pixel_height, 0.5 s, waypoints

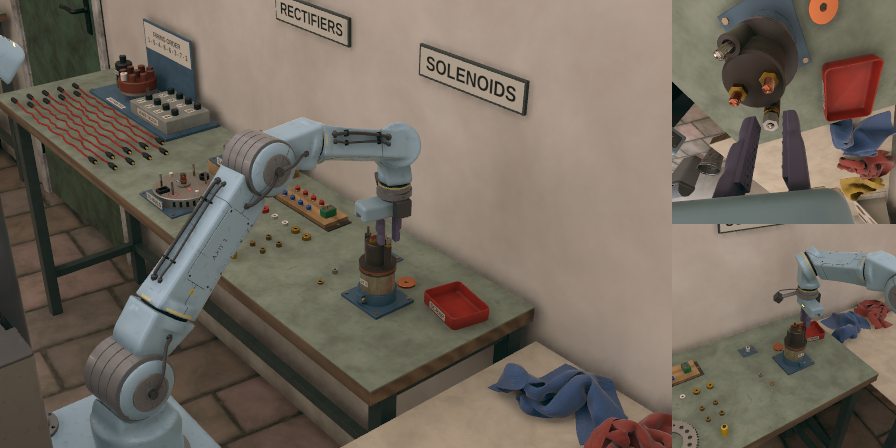R 105 914 1616, 0 100 -1, 90 0 44, 22. Camera 1080, 0 48 88, 100 1 0

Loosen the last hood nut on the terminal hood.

R392237166500611499500
